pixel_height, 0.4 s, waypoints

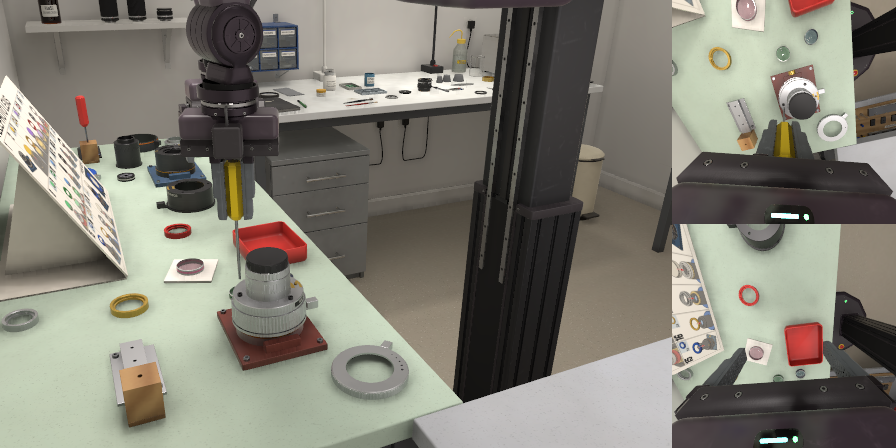R -186 296 985, 0 100 0, 91 0 41, 110. L -121 279 683, 0 100 0, 100 0 7, 20. Base. Camera 471, 0 40 92, 100 -1 0

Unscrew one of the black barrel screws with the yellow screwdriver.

R225150174 L235212186500513500480 B500500500
